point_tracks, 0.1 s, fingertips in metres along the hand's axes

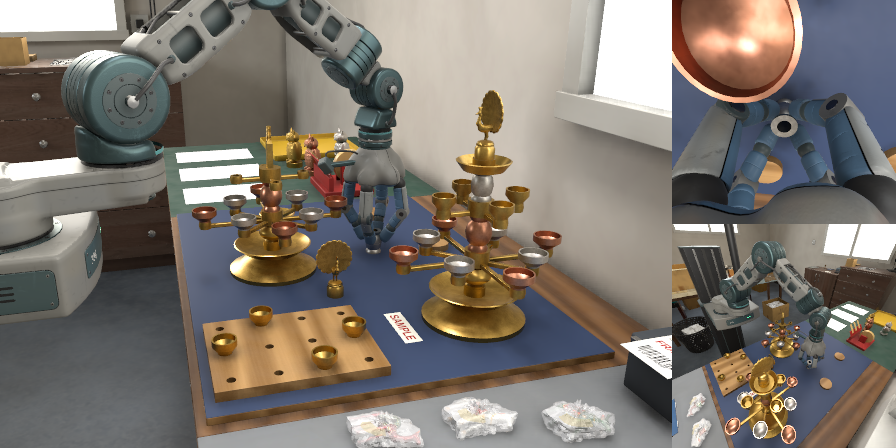R 69 13 1196, 0 94 33, 34 -31 89, 21, tips 0 -20 159, 20 0 159, 0 21 159, -20 0 159. Base. Camera 460, 0 -94 -33
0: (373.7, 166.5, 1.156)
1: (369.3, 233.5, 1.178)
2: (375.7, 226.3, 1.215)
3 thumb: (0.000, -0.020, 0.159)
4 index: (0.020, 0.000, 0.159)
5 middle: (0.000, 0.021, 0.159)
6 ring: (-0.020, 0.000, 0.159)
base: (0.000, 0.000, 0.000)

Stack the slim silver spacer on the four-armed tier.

0: (373.7, 167.4, 1.157)
1: (370.5, 233.0, 1.185)
2: (374.5, 228.5, 1.208)
3 thumb: (0.000, -0.012, 0.153)
4 index: (0.007, 0.000, 0.150)
5 middle: (0.000, 0.006, 0.150)
6 ring: (-0.006, 0.000, 0.150)
